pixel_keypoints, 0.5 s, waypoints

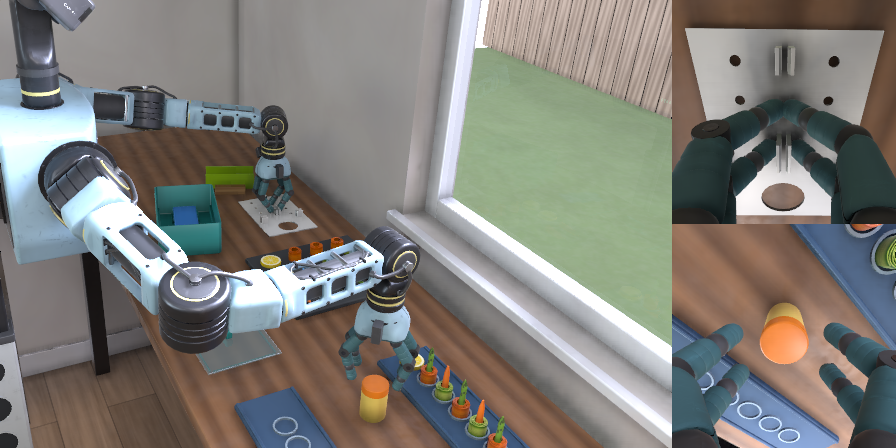R 67 239 1194, -6 88 47, 96 18 -21, 59, tips 19 -38 131, 19 38 131, -19 38 131, -19 -38 131. L -163 -52 1875, -6 88 47, 88 -18 45, 0, tips 19 6 131, 19 -7 131, -19 -12 131, -19 12 131. Base. Camera 856, 6 -88 -47

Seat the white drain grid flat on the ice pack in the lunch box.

R547626500516709500566726500t500500500i500499500m500499500r500501500 L435391492t500498499i500503498m500507497r500494498 B500500500
